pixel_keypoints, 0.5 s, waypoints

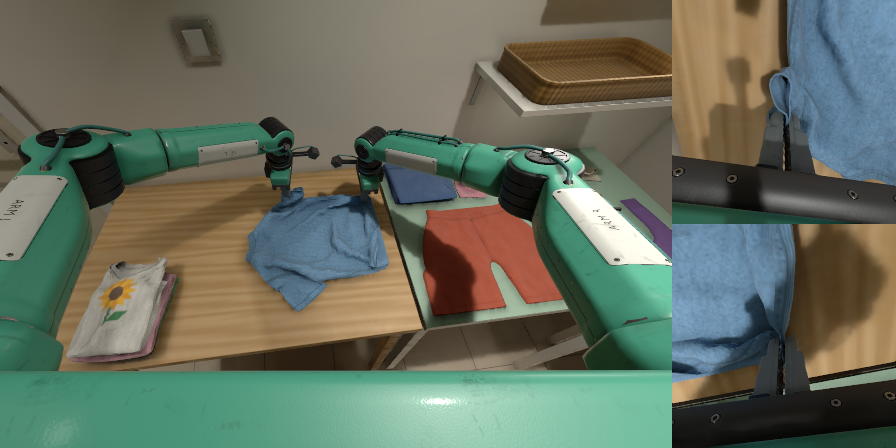R 88 -89 873, -2 55 84, -13 -83 54, 4. L -150 -98 836, -2 54 84, 1 84 -54, 3. Base. Head 0 53. Camera 693, 0 -60 -80

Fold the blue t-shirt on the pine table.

R534432465529469480528464472 L443436433451479448449465451 B500500499 E499500
